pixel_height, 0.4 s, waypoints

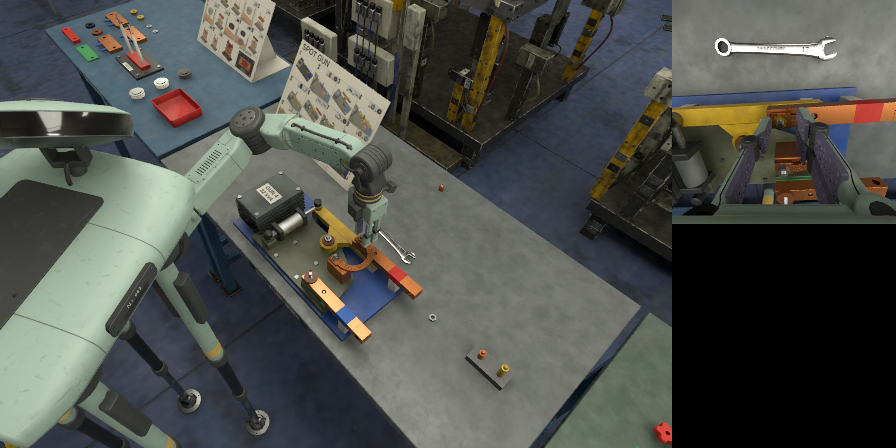R 74 887 670, 0 100 -1, 61 0 -79, 31. Base. Camera 1005, 0 79 62, 100 0 0

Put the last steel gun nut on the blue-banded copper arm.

R388246141501460500500 B500500500
